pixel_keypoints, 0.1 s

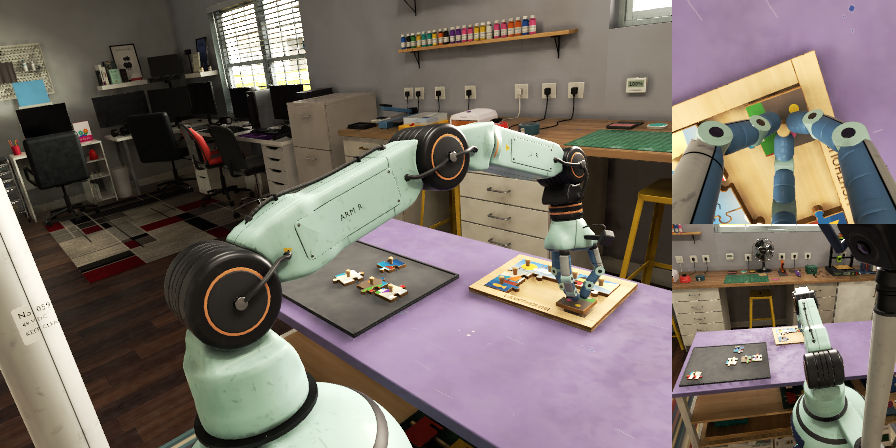R 479 136 961, 16 98 7, -96 14 23, 8, tips 0 -12 146, 10 5 146, -11 7 146. Base. Camera 1379, -13 -93 -34

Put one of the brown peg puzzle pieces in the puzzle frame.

R730514501743601502732604500t500506497i494497497m506496496 B500500500
